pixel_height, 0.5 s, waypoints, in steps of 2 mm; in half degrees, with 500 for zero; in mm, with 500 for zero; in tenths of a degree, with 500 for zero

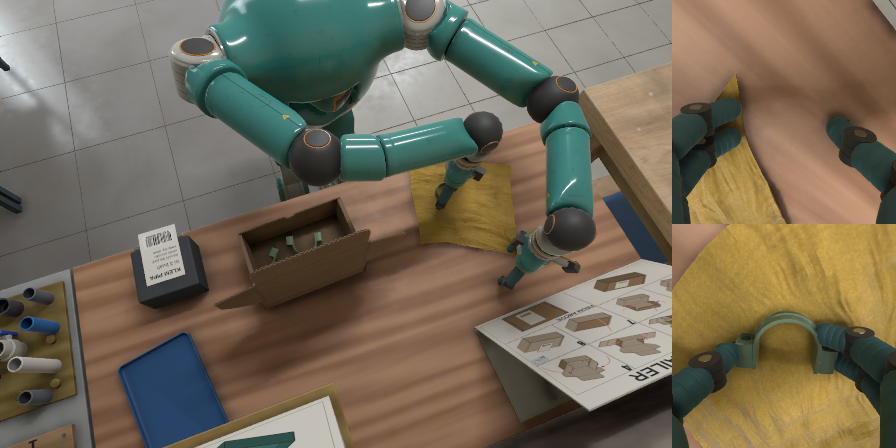R 268 844 407, 1 100 -1, 50 1 86, 58, tips 0 -40 145, 12 29 146, -12 42 147. L 389 849 231, 0 100 1, -51 1 -86, 60, tips 0 39 146, 12 -38 147, -12 -39 147. Base. Camera 1646, 1 93 36, 100 -1 0

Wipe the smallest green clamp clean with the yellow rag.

R430178399501413501485t500535491i500482495m500472495 L507267390499500501502t500501500i500506500m500491502 B500500500
